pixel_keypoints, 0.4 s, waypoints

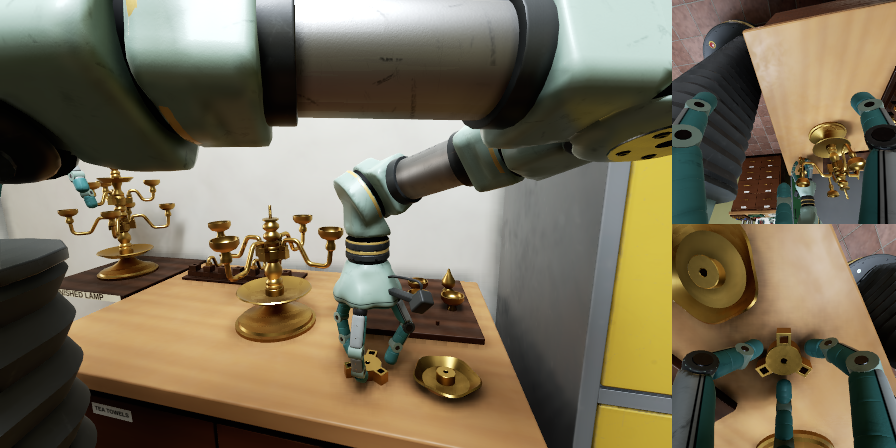R 46 193 463, 2 98 18, -99 5 -16, 50, tips 0 -33 147, 29 16 147, -29 17 146. L -481 -43 551, 30 95 4, -7 -2 100, 142, tips 0 82 147, 71 -41 147, -71 -41 147. Base. Camera 1198, -2 -98 -18

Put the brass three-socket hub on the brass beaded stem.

R530588503545701498516707507t500508500i493496500m508496501 L200362499255465499179457499 B500500500
